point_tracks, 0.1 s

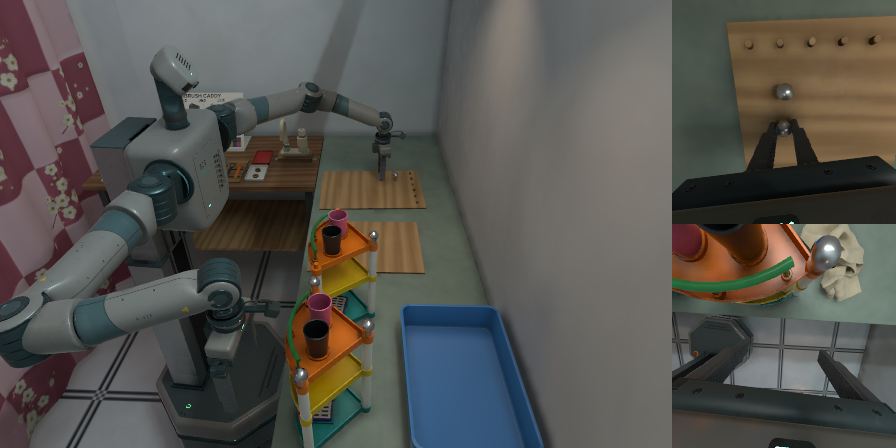R -193 312 899, 2 81 58, -14 58 -80, 128. L 209 -224 2008, 2 81 59, 10 58 -81, 26. Base. Camera 1031, -2 -81 -59
0: (231.6, 336.2, 0.829)
1: (251.4, 345.7, 0.959)
2: (229.0, 407.8, 0.840)
10: (381.6, 150.5, 1.937)
11: (381.4, 176.6, 1.989)
12: (379.6, 171.7, 2.026)
base: (0.000, 0.000, 0.000)

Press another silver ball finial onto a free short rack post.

10: (381.5, 150.4, 1.938)
11: (380.8, 175.2, 2.000)
12: (380.0, 173.0, 2.016)
